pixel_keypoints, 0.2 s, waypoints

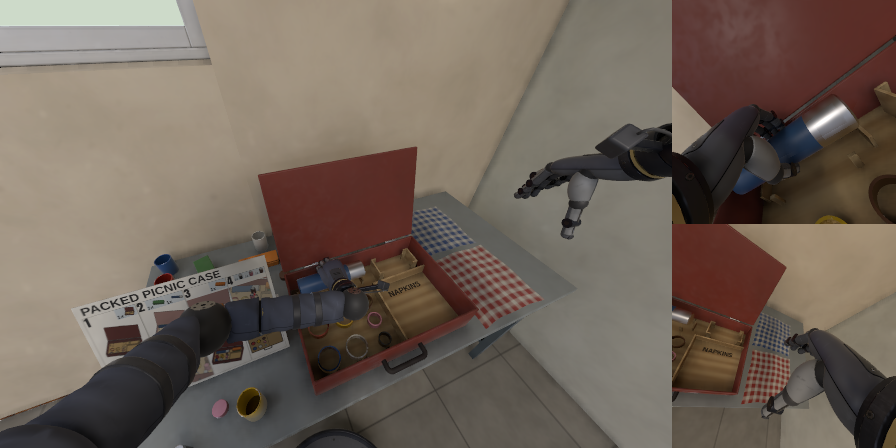R 394 -25 426, 0 74 67, -5 -67 74, 96, tips 15 -12 123, 21 106 124, 4 106 125, -13 107 122, -28 104 102. L -9 176 748, -17 42 89, 31 88 -35, 51, tips 15 -13 125, 21 -79 125, 4 -79 125, -13 -79 122, -27 -76 109. Base. Head -3 42. Camera 734, 0 -75 -67

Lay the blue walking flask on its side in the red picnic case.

R753388498t500500500 L503569518499592519494569512t502455485i501525495m500513496r500506499l500501500 B500500500
